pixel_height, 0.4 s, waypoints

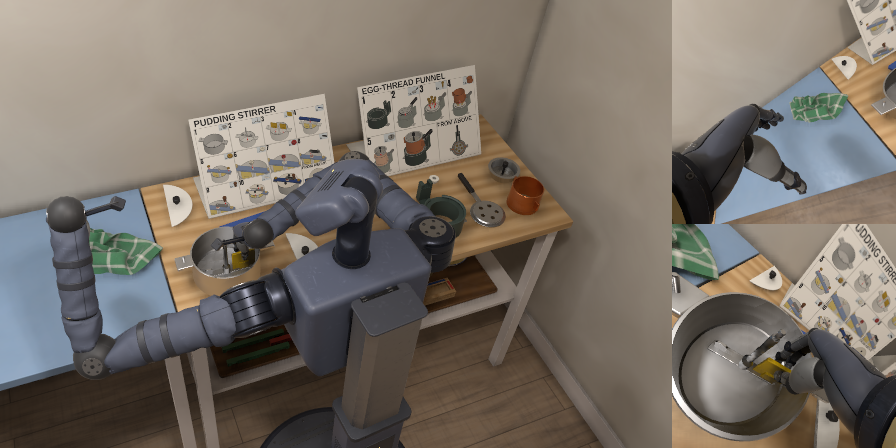R -172 1457 1267, -1 100 4, -36 -4 93, 0, tips 16 38 124, 27 53 125, 6 54 125, -10 43 56, -22 42 51. L -502 1189 1046, 0 100 0, 45 0 -89, 96, tips 15 12 123, 21 -106 124, 4 -106 125, -13 -107 122, -28 -104 102. Base. Camera 1520, 4 72 69, 100 -6 0

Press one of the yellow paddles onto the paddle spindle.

R242251071500500500499t504535481i493484492m499483490r500500500l500500500 L081242332 B500500500
